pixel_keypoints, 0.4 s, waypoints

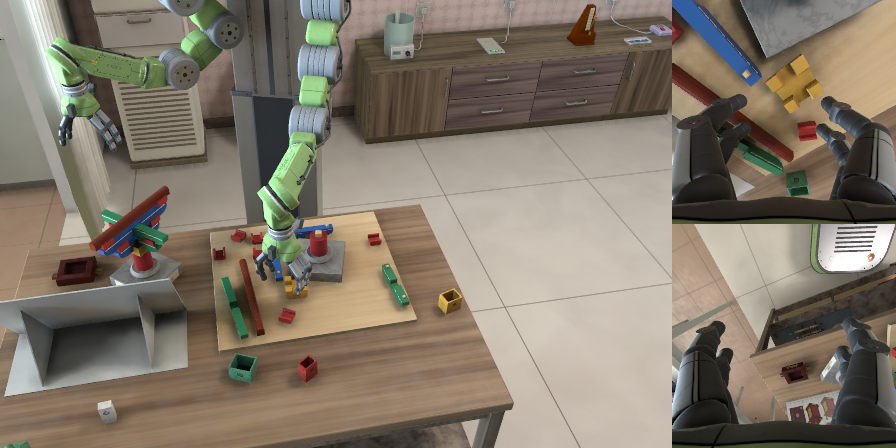R -687 -234 1719, 0 77 64, 99 9 -11, 126, tips 18 -74 147, 18 74 147, -18 74 147, -18 -74 147. L -128 136 1522, 0 77 64, 87 32 -38, 82, tips 18 49 146, 18 -49 147, -18 -49 147, -18 49 146. Base. Camera 1937, 0 -77 -64

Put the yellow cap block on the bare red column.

R244317500231371500280377500i500500500m500500500 L448525502469580514432577491t500500500i500500500m500500500r500500500 B500500500
